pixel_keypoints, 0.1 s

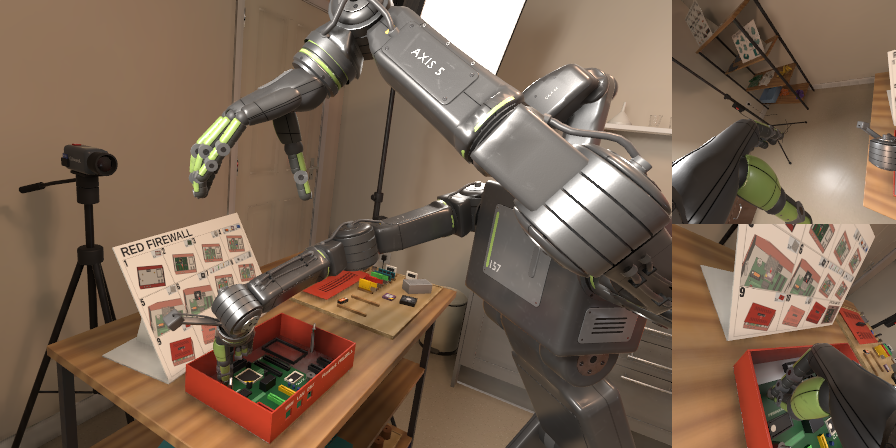R -222 299 823, -10 96 25, -25 -27 93, 0, tips 13 41 124, 23 46 124, 6 49 124, -10 41 60, -21 40 54. L -94 -42 482, -11 96 25, 97 4 26, 96, tips 15 12 123, 21 -106 124, 4 -106 125, -13 -107 122, -28 -104 102. Base. Camera 568, 11 -96 -25

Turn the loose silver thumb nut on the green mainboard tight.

R390644500388729499388720499t503511496i500499499m500498499r500500499l500501499 L424284499 B500500500
